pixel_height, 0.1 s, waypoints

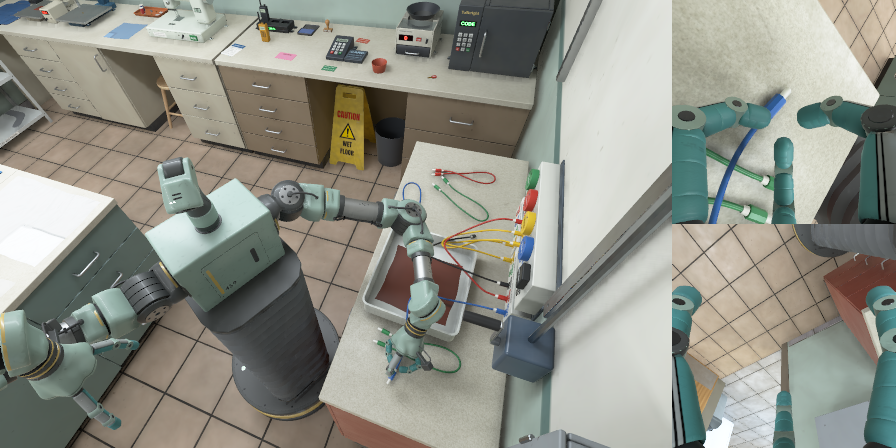R -506 691 169, 0 100 0, 99 0 11, 142, tips 0 -82 147, 71 41 147, -71 41 147. L 81 1089 291, -37 82 -44, -53 -57 -63, 26, tips 0 21 133, 18 -11 133, -18 -11 132. Base. Camera 1132, -6 79 61, 100 8 0

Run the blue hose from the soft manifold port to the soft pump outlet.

R102383440501500500500 L393368038500498500501t500501501i500500500m499501500 B500501500
